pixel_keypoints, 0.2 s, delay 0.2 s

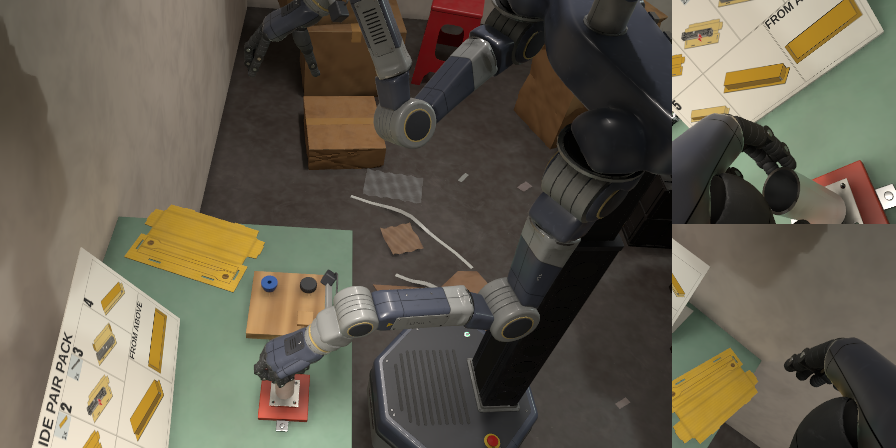R -97 -286 1120, -7 66 75, -100 0 -9, 96, tips 15 -12 123, 21 106 124, 4 106 125, -13 107 122, -28 104 102. L -96 280 1149, -7 66 75, 99 -7 16, 42, tips 15 -18 124, 24 -75 125, 6 -75 125, -10 -40 64, -21 -39 58. Base. Camera 1173, 7 -66 -75

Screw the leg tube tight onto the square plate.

R447181500 L450667501458700510440732491t500500500i500501500m500501500r500500501l501500502 B500500500
